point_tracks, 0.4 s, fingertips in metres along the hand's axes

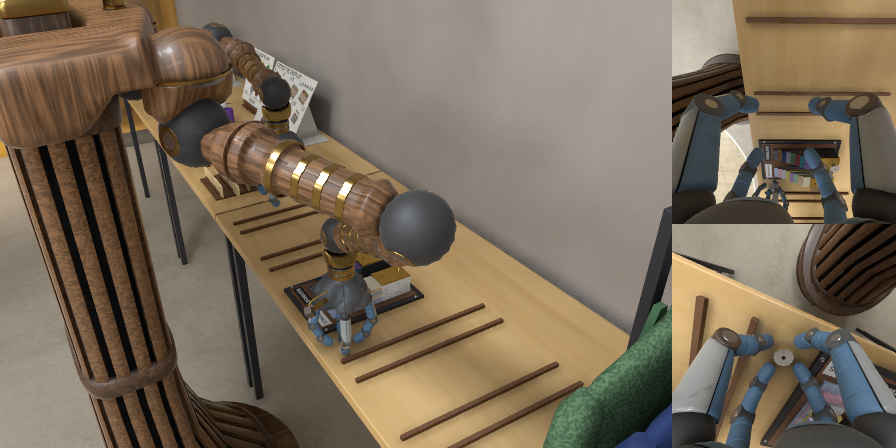R 17 267 1375, 3 87 49, -11 -48 87, 47, tips 0 -34 179, 34 -1 178, 0 33 179, -33 0 178. L -146 -92 1646, 4 87 49, 29 -48 83, 100, tips 0 60 179, 60 0 179, 0 -60 179, -60 0 179. Base. Camera 928, -4 -87 -49
0: (340.9, 295.3, 1.316)
1: (344.1, 346.2, 1.346)
2: (340.7, 327.5, 1.404)
3 thumb: (0.000, -0.034, 0.179)
4 index: (0.034, -0.001, 0.178)
5 middle: (0.000, 0.033, 0.179)
6 ring: (-0.033, 0.000, 0.178)
10: (279.5, 150.4, 1.587)
11: (290.8, 181.1, 1.695)
12: (275.2, 199.7, 1.596)
13 thumb: (0.000, 0.060, 0.179)
14 index: (0.060, 0.000, 0.179)
15 middle: (0.000, -0.060, 0.179)
16 ring: (-0.060, 0.000, 0.179)
base: (0.000, 0.000, 0.000)

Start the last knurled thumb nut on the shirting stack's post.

0: (341.0, 295.1, 1.316)
1: (343.8, 342.9, 1.355)
2: (341.4, 330.3, 1.395)
3 thumb: (0.000, -0.022, 0.179)
4 index: (0.023, 0.000, 0.178)
5 middle: (0.000, 0.021, 0.179)
6 ring: (-0.023, 0.000, 0.178)
10: (279.5, 150.4, 1.587)
11: (290.8, 181.1, 1.696)
12: (275.2, 199.7, 1.596)
